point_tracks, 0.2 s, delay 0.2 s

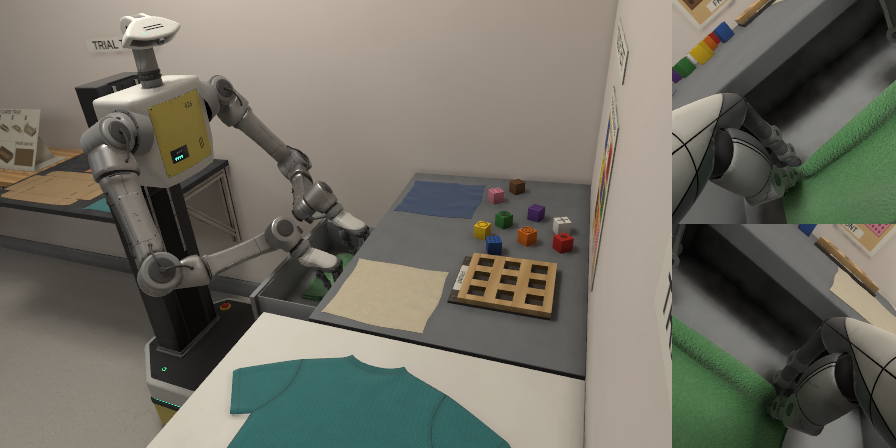R -3 189 1450, 23 88 42, 92 -5 -39, 1, tips 16 38 134, 25 55 136, 5 55 137, -11 51 131. L 72 102 1596, 21 89 40, -83 -5 55, 0, tips 18 -46 133, 26 -60 137, 6 -61 135, -11 -52 131. Base. Camera 1528, -11 -88 -47
0: (324.3, 252.6, 1.399)
1: (330.7, 287.7, 1.454)
2: (337.3, 287.6, 1.446)
3: (0.016, 0.038, 0.134)
4: (0.025, 0.055, 0.136)
5: (0.005, 0.055, 0.137)
6: (-0.011, 0.051, 0.131)
10: (350.0, 221.4, 1.548)
11: (354.8, 254.5, 1.602)
12: (360.2, 255.0, 1.591)
13: (0.018, -0.046, 0.133)
14: (0.026, -0.060, 0.137)
15: (0.006, -0.061, 0.135)
16: (-0.011, -0.052, 0.131)
base: (0.000, 0.000, 0.000)

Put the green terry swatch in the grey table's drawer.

0: (325.0, 253.2, 1.399)
1: (327.0, 288.2, 1.459)
2: (342.5, 288.2, 1.440)
3: (0.015, 0.025, 0.135)
4: (0.025, 0.076, 0.136)
5: (0.006, 0.074, 0.136)
6: (-0.011, 0.073, 0.132)
10: (350.7, 221.9, 1.548)
11: (351.6, 254.6, 1.610)
12: (364.9, 255.8, 1.583)
13: (0.015, -0.026, 0.134)
14: (0.025, -0.076, 0.136)
15: (0.006, -0.076, 0.135)
16: (-0.011, -0.071, 0.131)
